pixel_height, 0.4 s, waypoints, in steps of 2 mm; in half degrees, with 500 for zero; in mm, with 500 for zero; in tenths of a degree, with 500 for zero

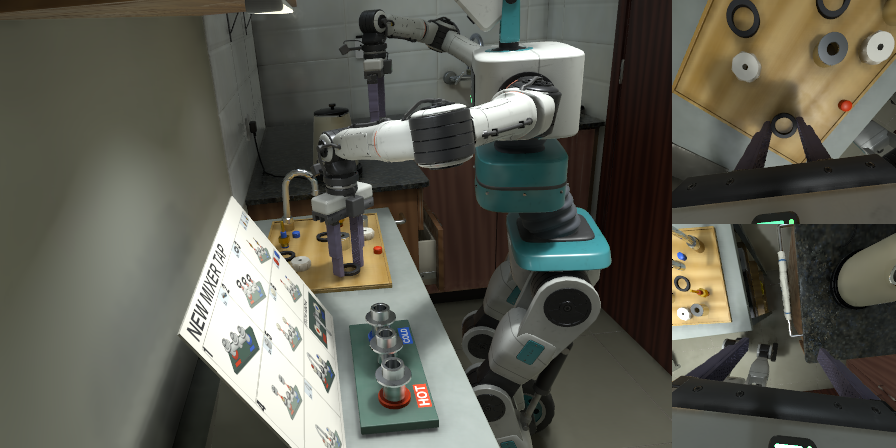R 97 297 1526, 0 100 0, 20 0 98, 128. L -16 500 1003, 0 100 0, 73 0 69, 47. Base. Camera 1367, -3 37 93, 100 9 0

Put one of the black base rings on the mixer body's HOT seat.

R377117535 L349252458500500500495 B500500500
